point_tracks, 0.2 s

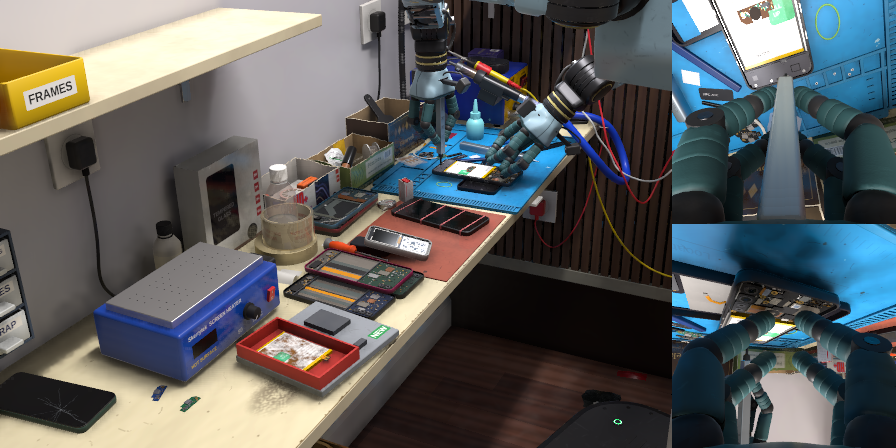R 308 -116 1647, -67 65 36, -8 42 -90, 14, tips 18 -14 131, 19 16 131, -19 15 131, -19 -14 131. L 191 -175 1705, 8 90 43, -76 33 -55, 7, tips 19 12 131, 19 -11 131, -19 -5 130, -19 5 130. Base. Camera 645, -5 -91 -42
0: (546.3, 117.5, 1.604)
1: (497.4, 158.3, 1.663)
2: (499.1, 164.8, 1.632)
3: (0.018, -0.014, 0.131)
4: (0.019, 0.016, 0.131)
5: (-0.019, 0.015, 0.131)
6: (-0.019, -0.014, 0.131)
10: (430.8, 73.6, 1.654)
11: (427.9, 135.2, 1.698)
12: (437.6, 131.4, 1.713)
13: (0.019, 0.012, 0.131)
14: (0.019, -0.011, 0.131)
15: (-0.019, -0.005, 0.130)
16: (-0.019, 0.005, 0.130)
base: (0.000, 0.000, 0.000)

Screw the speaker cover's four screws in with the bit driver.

0: (545.9, 120.7, 1.607)
1: (497.3, 161.2, 1.667)
2: (499.0, 168.2, 1.634)
3: (0.019, -0.015, 0.132)
4: (0.019, 0.017, 0.131)
6: (-0.019, -0.015, 0.131)
10: (430.2, 74.9, 1.656)
11: (428.3, 135.9, 1.702)
12: (435.4, 133.1, 1.713)
13: (0.018, -0.003, 0.124)
14: (0.018, 0.015, 0.116)
15: (-0.019, 0.015, 0.118)
16: (-0.019, -0.016, 0.118)
